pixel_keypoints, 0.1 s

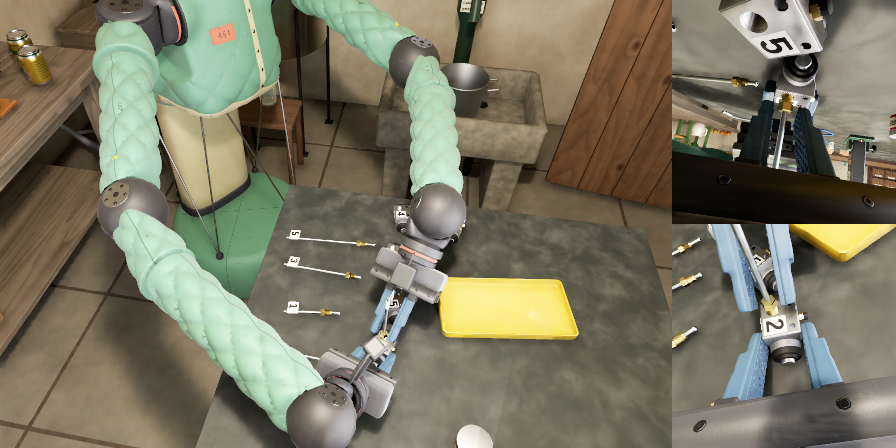R 67 213 844, 41 -16 90, 87 36 -33, 32. L 79 170 842, -40 92 6, 84 39 -37, 20. Camera 786, 0 -69 -73

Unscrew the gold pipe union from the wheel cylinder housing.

R512743501535691495547699507 L587561492558667497539645502
